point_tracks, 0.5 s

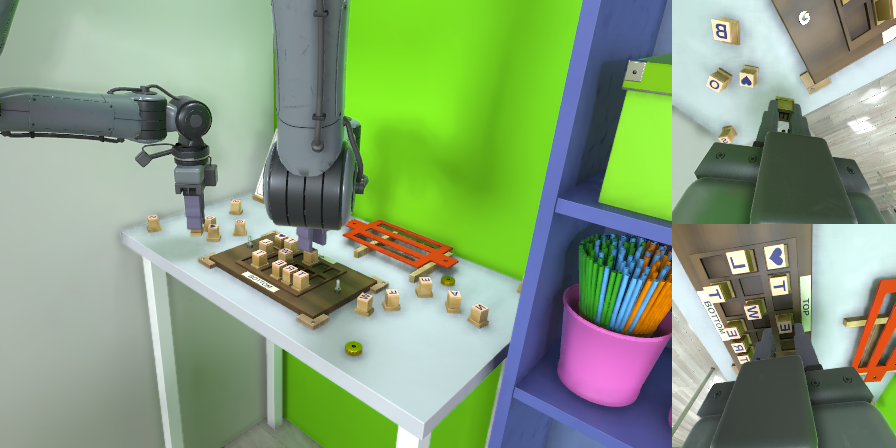R -45 32 991, -4 91 41, 63 -29 72, 30. L -281 -7 1046, -4 92 40, 6 40 -91, 19. Base. Camera 495, 4 -92 -40
0: (313.1, 179.9, 0.942)
1: (302.5, 243.9, 0.973)
2: (320.0, 235.7, 1.009)
10: (190.8, 161.9, 0.998)
11: (193.1, 223.4, 1.028)
12: (196.8, 215.7, 1.064)
base: (0.000, 0.000, 0.000)

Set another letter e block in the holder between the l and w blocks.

0: (335.5, 189.8, 0.889)
1: (333.5, 260.4, 0.910)
2: (332.1, 245.2, 0.965)
10: (226.8, 158.6, 0.972)
11: (226.7, 219.7, 1.011)
12: (231.5, 216.0, 1.029)
